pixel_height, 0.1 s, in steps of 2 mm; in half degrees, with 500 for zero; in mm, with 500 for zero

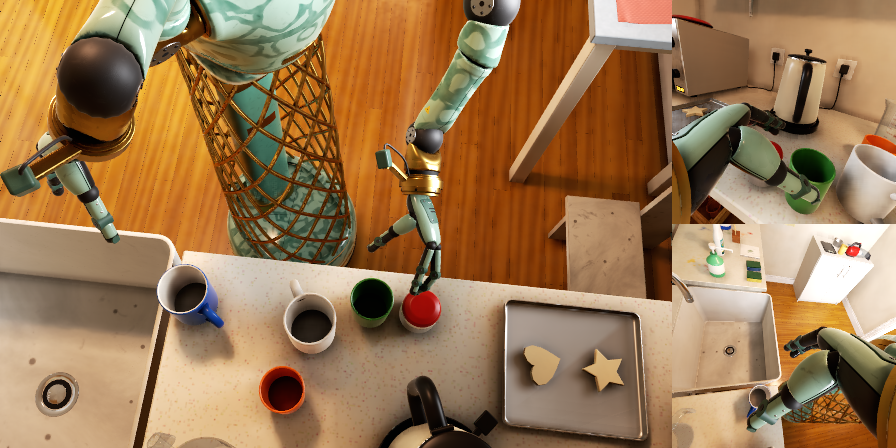R -246 551 228, -1 89 -45, -70 31 64, 81, tips 13 -10 103, 18 89 104, 3 90 105. L 88 885 269, -58 54 -61, -66 12 74, 81, tips 13 8 104, 18 -86 105, 3 -87 105. Camera 1880, 0 93 36, 100 0 0

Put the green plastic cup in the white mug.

R084207665500500500500 L391271495t500500500i500500500m500500500
